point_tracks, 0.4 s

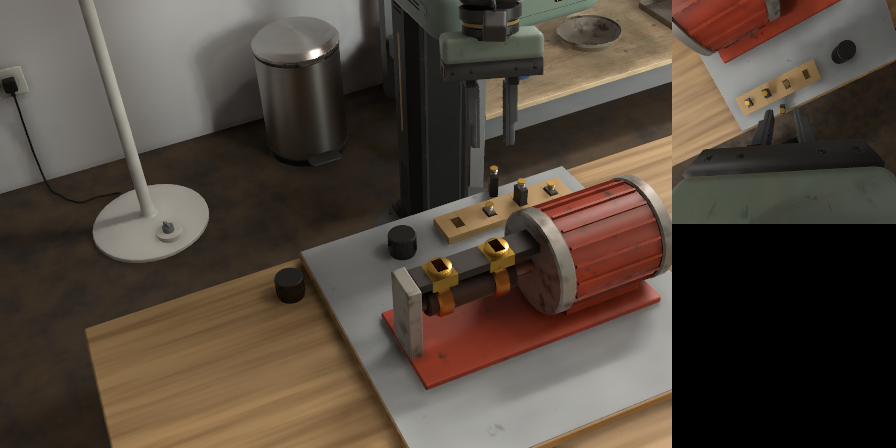R 184 -105 1026, 8 92 39, -100 7 5, 28. Camera 706, -8 -75 -65
0: (489.4, 32.1, 0.979)
1: (511.3, 132.4, 1.025)
2: (470.0, 135.5, 1.027)

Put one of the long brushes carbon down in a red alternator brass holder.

0: (492.2, 37.6, 0.983)
1: (513.9, 137.6, 1.028)
2: (472.7, 140.6, 1.030)
